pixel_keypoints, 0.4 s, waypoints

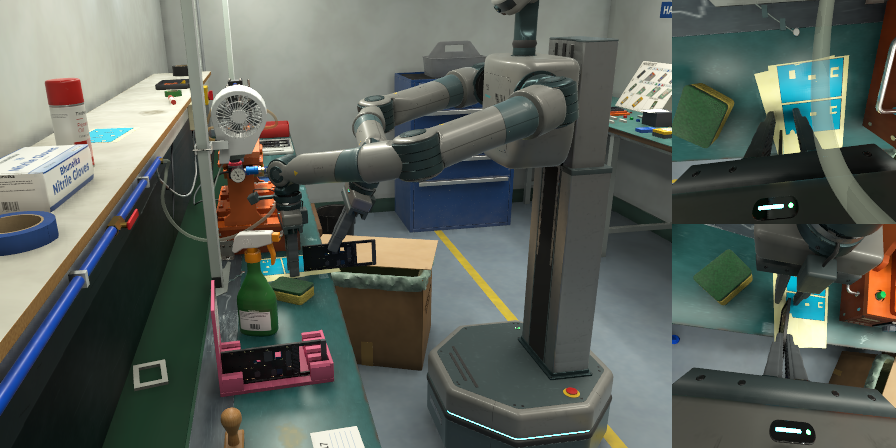R -6 54 1536, -40 84 38, -11 -46 88, 5. L -110 114 1551, 5 94 34, -21 -33 92, 34. Base. Camera 632, -3 -94 -33

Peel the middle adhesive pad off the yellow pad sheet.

R516474504497536507496531502 L453506503455564504458577504 B500500500
